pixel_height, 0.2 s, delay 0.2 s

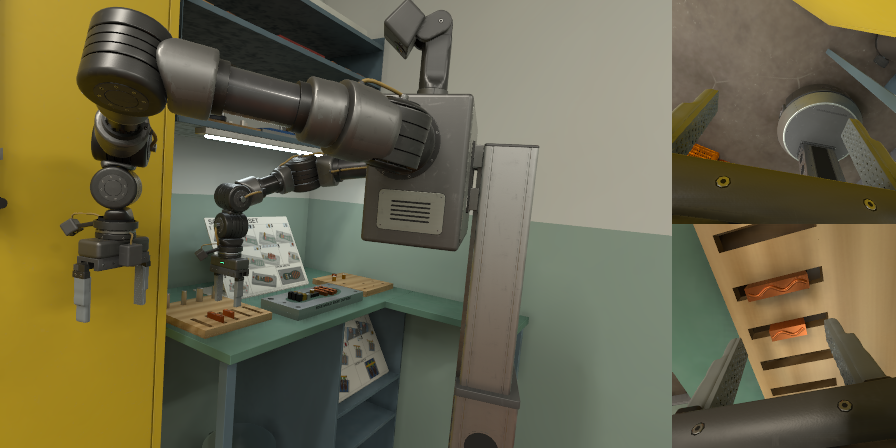R -277 338 1172, 1 100 0, -81 1 59, 69. L -374 239 738, 0 100 0, 33 0 94, 110. Base. Camera 409, 1 9 100, 100 -8 0

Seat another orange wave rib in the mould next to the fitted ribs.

R215304063500500501500 L113305170 B500500500
